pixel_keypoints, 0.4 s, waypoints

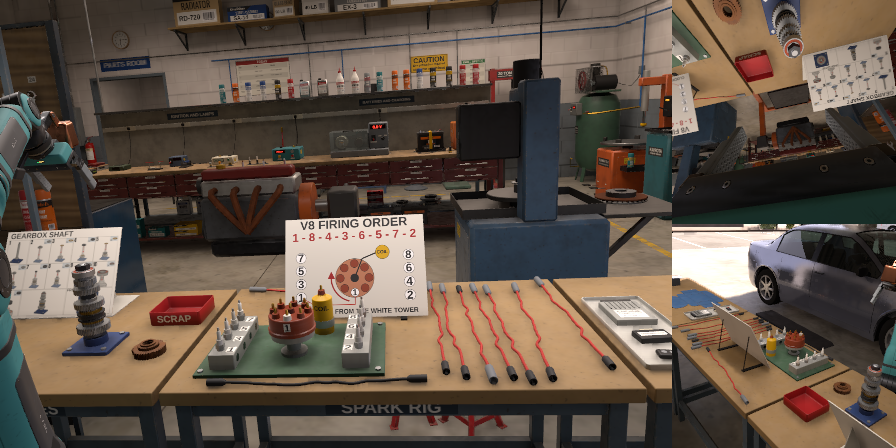R -666 -99 1268, 11 60 79, -99 5 10, 110. Base. Camera 598, -7 -97 -22

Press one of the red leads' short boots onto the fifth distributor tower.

R211391500254440501221443498 B500500500
